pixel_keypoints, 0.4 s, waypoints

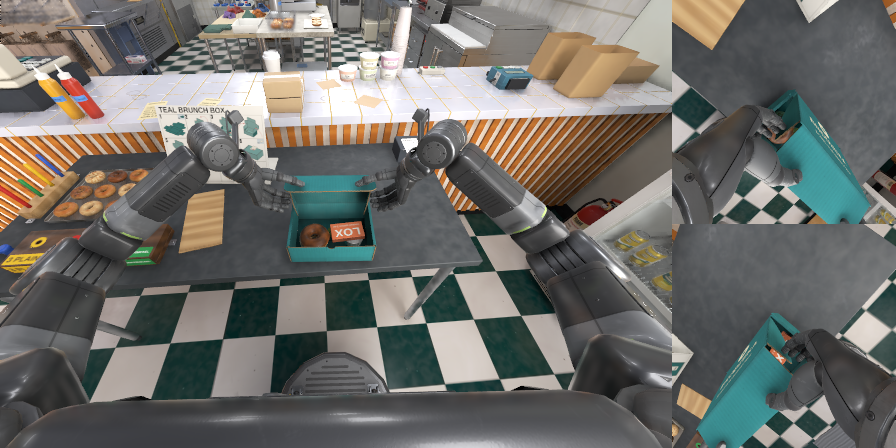R 85 -89 595, -84 20 50, 54 30 79, 71, tips 15 4 124, 21 89 125, 4 91 125, -12 90 122, -28 92 108. L -116 -88 595, 84 18 51, 54 -31 -78, 71, tips 15 -4 124, 21 -89 125, 4 -91 125, -12 -89 122, -28 -91 109. Base. Head -1 51. Camera 656, 0 -62 -78

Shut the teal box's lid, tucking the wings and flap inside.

R576481511524484519536489514t500502500i500499500m500498500r500500500l500501500 L411483510462485526452489505t500492500i500505500m500503500r500505500l500505501 B500500500 E501500
